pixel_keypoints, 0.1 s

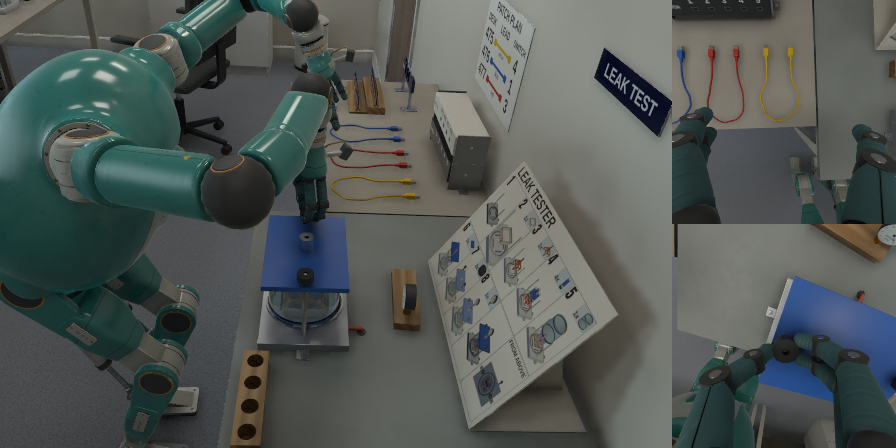R -55 -26 1071, -6 82 57, 41 54 -73, 20, tips 0 -19 145, 12 19 146, -12 19 145. L 5 -270 1335, 34 78 52, -6 57 -82, 126, tips 0 84 140, 12 -83 142, -12 -82 141. Base. Camera 775, 6 -81 -58

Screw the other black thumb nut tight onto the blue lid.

R472395499472473495470485503t500515494i500489496m500491497 L483261500t500500500i500499499m500500500 B500500500
